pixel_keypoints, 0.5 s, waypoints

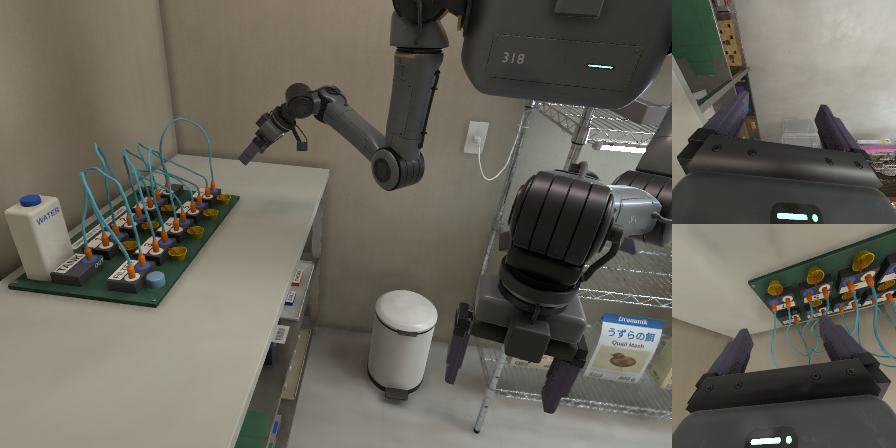R -233 -199 1156, -67 56 49, -25 44 -86, 94. L 184 176 462, -6 88 48, 95 20 -25, 94. Base. Camera 590, 6 -88 -48

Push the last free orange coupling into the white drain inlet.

done
